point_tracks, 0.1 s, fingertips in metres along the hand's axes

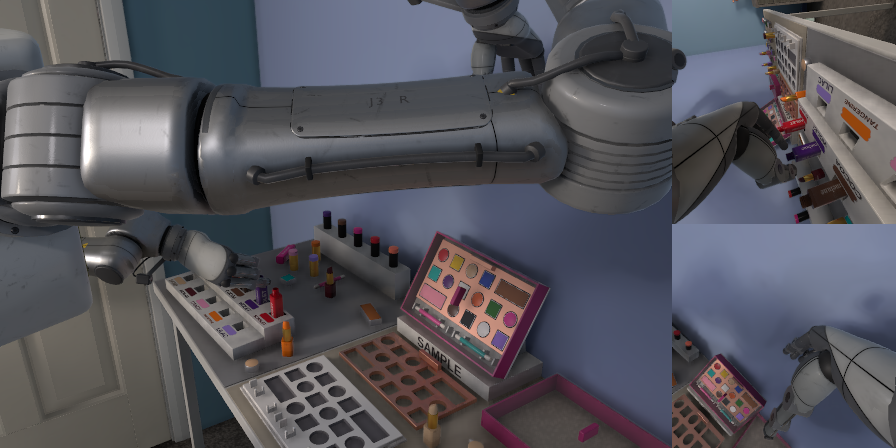R 219 -147 815, 3 92 39, 71 -29 64, 104, tips 9 -10 133, 25 112 135, 7 113 135, -11 113 131. L -144 98 1105, 72 21 66, -61 -28 74, 14, tips 15 -29 134, 16 -72 135, 7 -47 74, -11 -44 67. Camera 614, -3 -92 -39
0: (504.2, 22.2, 0.768)
1: (471.0, 123.5, 0.775)
2: (519.8, 107.3, 0.855)
3 thumb: (0.009, -0.010, 0.133)
4 index: (0.025, 0.112, 0.135)
5 middle: (0.007, 0.113, 0.135)
6 ring: (-0.011, 0.113, 0.131)
10: (200.1, 265.5, 1.025)
11: (251.9, 272.9, 1.118)
12: (261.3, 279.3, 1.093)
13 thumb: (0.015, -0.029, 0.134)
14 index: (0.016, -0.072, 0.135)
15 middle: (0.007, -0.047, 0.074)
16 ring: (-0.011, -0.044, 0.067)

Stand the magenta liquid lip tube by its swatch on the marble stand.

0: (504.1, 22.1, 0.767)
1: (471.0, 123.5, 0.775)
2: (519.8, 107.2, 0.854)
10: (205.2, 239.1, 1.029)
11: (253.1, 253.4, 1.124)
12: (263.1, 259.3, 1.099)
14 index: (0.017, -0.072, 0.135)
15 middle: (0.007, -0.047, 0.077)
16 ring: (-0.011, -0.043, 0.070)
